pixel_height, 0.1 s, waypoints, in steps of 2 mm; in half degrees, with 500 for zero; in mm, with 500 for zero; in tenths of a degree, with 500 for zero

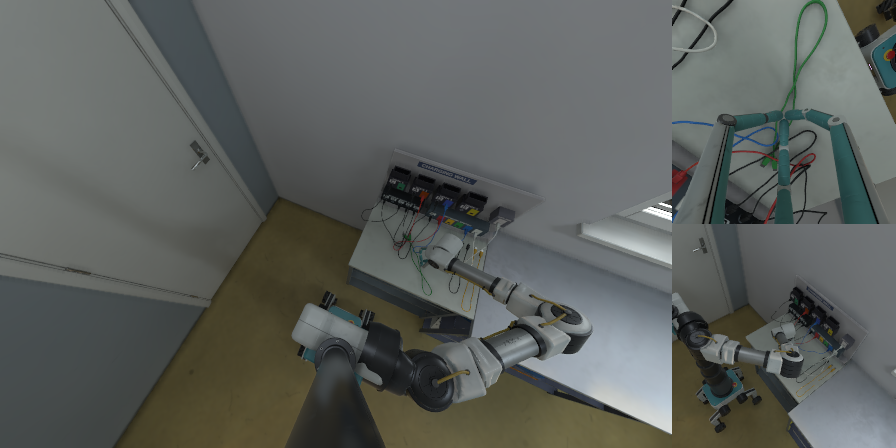R 434 1114 309, 1 100 7, -100 0 5, 3, tips 0 -8 199, 7 4 199, -7 4 199. Base. Camera 1941, 0 91 42, 100 1 0

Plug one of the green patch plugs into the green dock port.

R421260411500500500501t500500500i500500500m500500500 B500500500
